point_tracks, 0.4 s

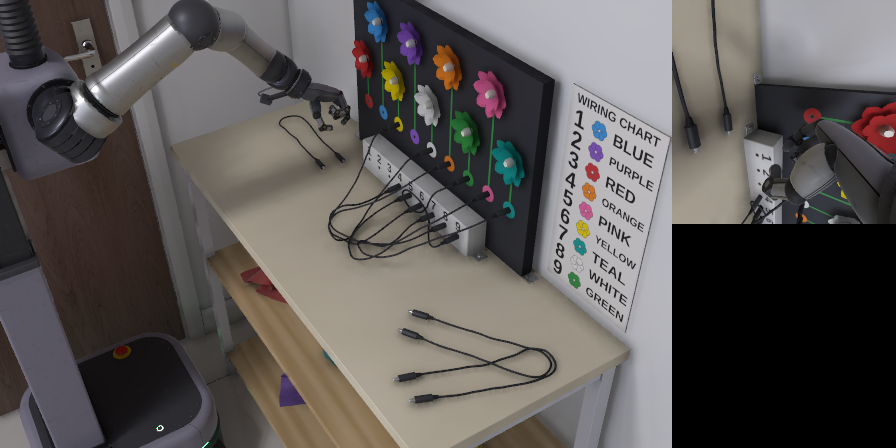R 6 -207 1744, 42 90 7, 78 -40 49, 13, tips 15 21 91, 14 57 92, 6 36 62, -8 34 55. Base. Camera 1013, -6 -79 -62
0: (314.3, 76.2, 1.735)
1: (331.8, 129.8, 1.736)
2: (343.6, 124.6, 1.752)
3: (0.015, 0.021, 0.091)
4: (0.014, 0.057, 0.092)
5: (0.006, 0.036, 0.062)
6: (-0.008, 0.034, 0.055)
base: (0.000, 0.000, 0.000)

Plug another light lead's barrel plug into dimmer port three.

0: (320.7, 86.7, 1.795)
1: (331.0, 140.2, 1.794)
2: (344.7, 135.8, 1.802)
4: (0.015, 0.058, 0.092)
6: (-0.008, 0.034, 0.054)
